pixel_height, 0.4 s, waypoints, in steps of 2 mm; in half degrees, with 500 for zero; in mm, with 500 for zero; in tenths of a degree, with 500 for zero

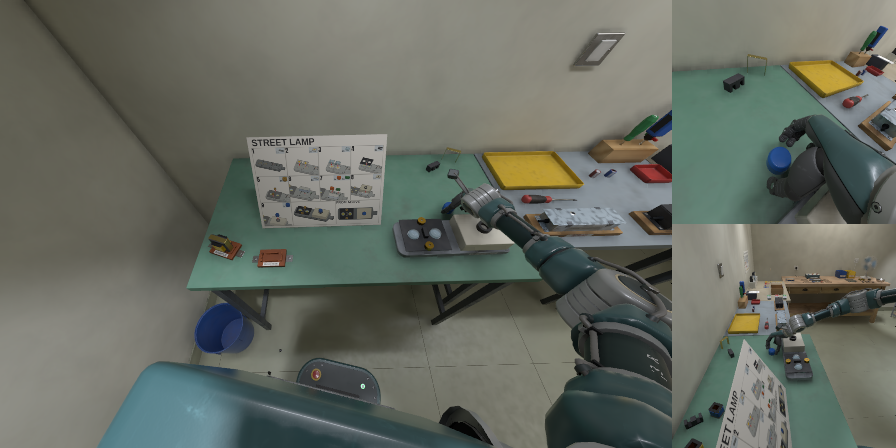R 412 629 516, -21 94 27, 78 0 62, 56, tips 15 11 124, 24 82 126, 7 83 125, -10 41 65, -22 39 60. Base. Camera 1513, 0 82 57, 100 0 0

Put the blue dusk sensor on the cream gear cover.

R449206440500500500491t500506500i500495500m500495500r500500499l500500500 B500500500
